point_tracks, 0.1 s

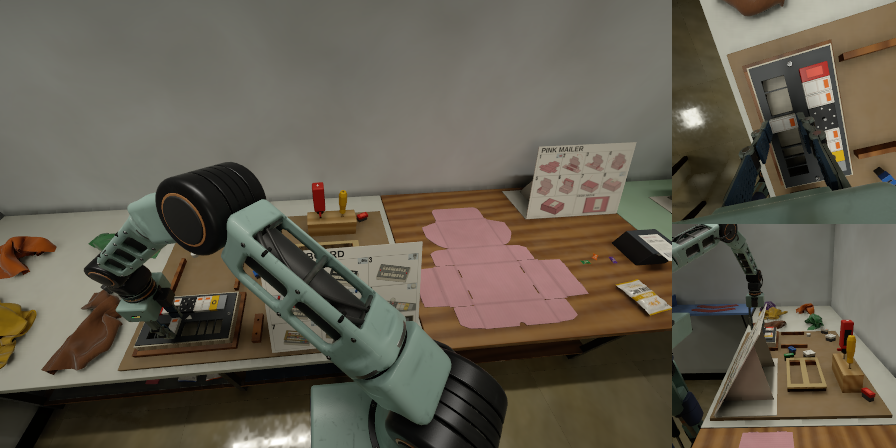R -450 272 686, -9 69 72, -8 -72 69, 43. Base. Camera 780, 0 -69 -73
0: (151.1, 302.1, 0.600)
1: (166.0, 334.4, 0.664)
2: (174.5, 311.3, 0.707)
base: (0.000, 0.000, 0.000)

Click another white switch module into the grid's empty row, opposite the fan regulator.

0: (152.1, 303.1, 0.603)
1: (167.6, 333.4, 0.671)
2: (174.8, 313.6, 0.708)
